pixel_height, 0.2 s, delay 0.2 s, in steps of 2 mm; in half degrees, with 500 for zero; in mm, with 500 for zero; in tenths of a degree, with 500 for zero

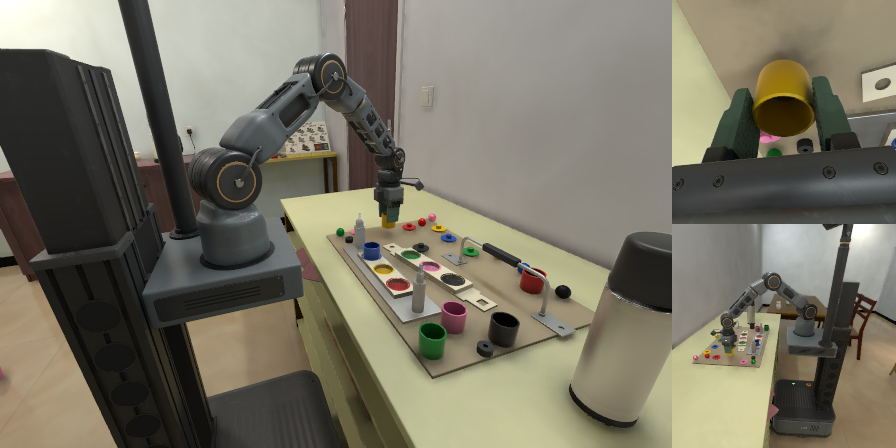R 161 351 933, 0 100 0, 31 0 -95, 46. Base. Camera 1181, -1 37 93, 100 4 0

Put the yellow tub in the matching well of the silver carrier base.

R401218428500500500497 B500500500
